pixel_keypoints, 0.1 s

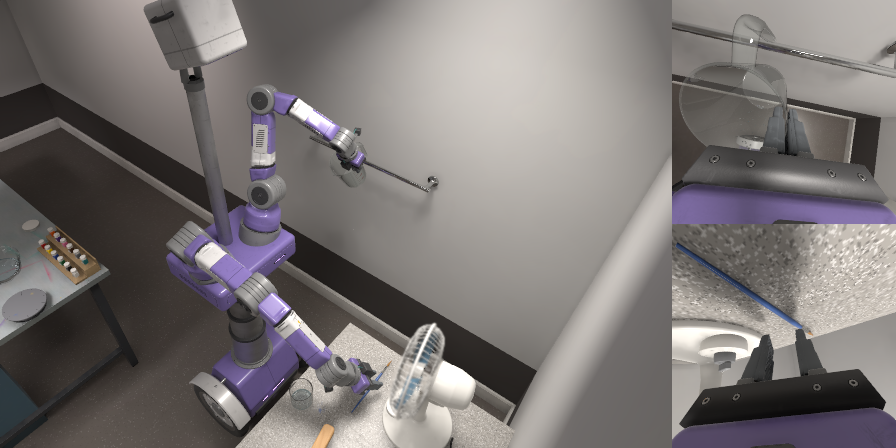R 121 488 1436, 59 36 72, -42 -63 66, 33. L 80 -215 1756, 26 30 92, 81 45 -38, 7. Camera 1378, 2 -73 -68

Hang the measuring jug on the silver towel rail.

R516723506541741506533721506 L512396500522416501518414499
